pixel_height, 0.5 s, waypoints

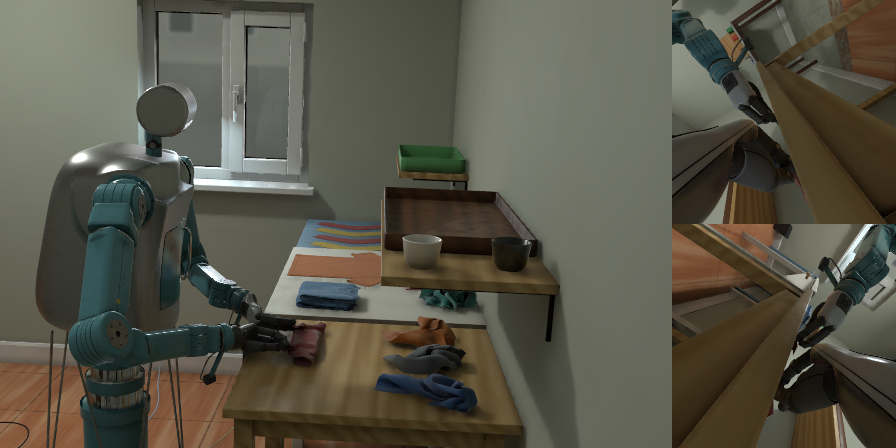R -95 679 1825, 98 18 -6, 8 -8 99, 0, tips 16 50 122, 21 61 125, 4 41 121. L -92 678 1978, 98 18 -6, 4 9 100, 0, tips 12 -44 124, 22 -49 125, 4 -50 126. Base. Camera 710, 1 21 98, 100 -4 0

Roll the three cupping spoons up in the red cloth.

R283346031500500500519t499479503i500502500m499523504 L289324032500500500519t504515500i500485500m500487500
